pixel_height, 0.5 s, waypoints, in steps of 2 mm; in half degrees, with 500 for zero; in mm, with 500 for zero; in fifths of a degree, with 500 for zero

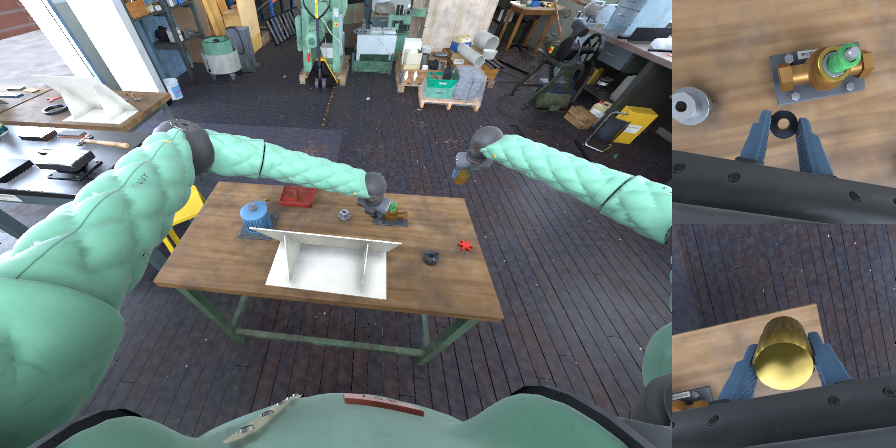R 504 609 779, 12 93 35, 99 -8 -11, 53. L 149 692 651, 18 93 33, 88 0 -48, 28. Head -3 49. Camera 1635, 0 76 65, 100 0 0

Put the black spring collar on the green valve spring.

R462174513500500500489 L392194500499503500490
